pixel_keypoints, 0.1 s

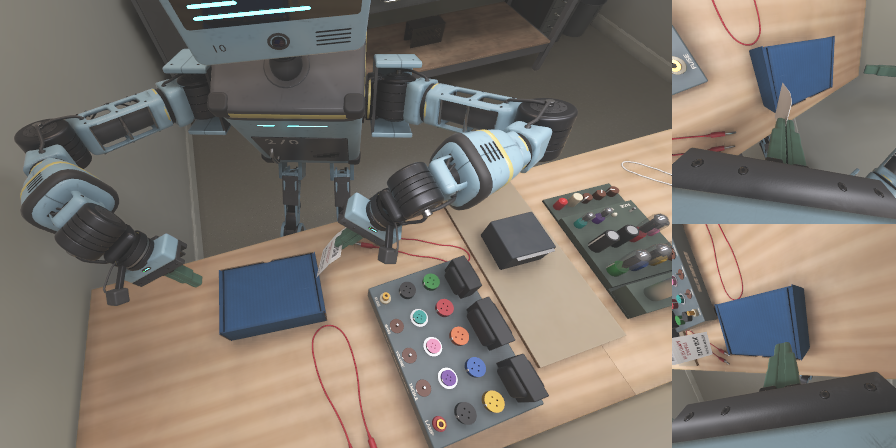R -295 117 655, 46 51 73, -86 44 25, 0. L 12 37 649, -55 43 72, -82 -46 -34, 0. Base. Camera 795, -3 -50 -86

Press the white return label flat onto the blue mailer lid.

R307545501 L518499506477534493485539497 B500500500
